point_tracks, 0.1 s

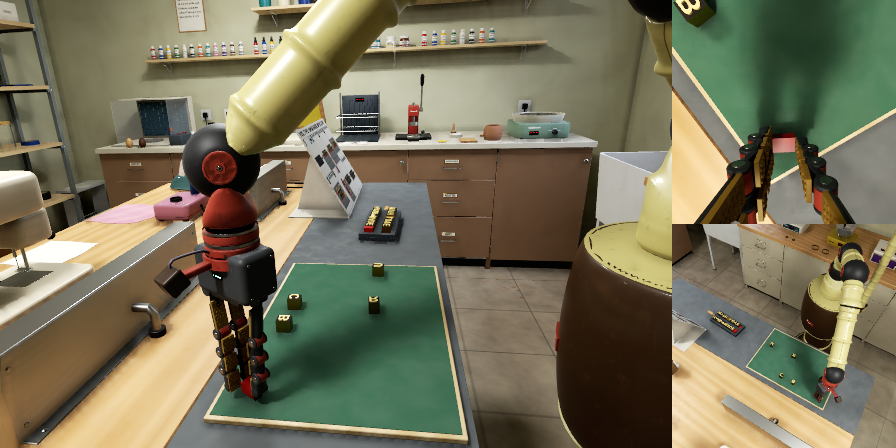R -113 195 556, 4 95 31, 78 16 -60, 24. Base. Camera 400, -4 -95 -32
0: (237.4, 290.3, 0.519)
1: (236.8, 367.7, 0.569)
2: (259.2, 380.3, 0.543)
base: (0.000, 0.000, 0.000)

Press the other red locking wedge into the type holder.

0: (237.5, 290.1, 0.519)
1: (238.4, 368.4, 0.567)
2: (257.6, 379.2, 0.545)
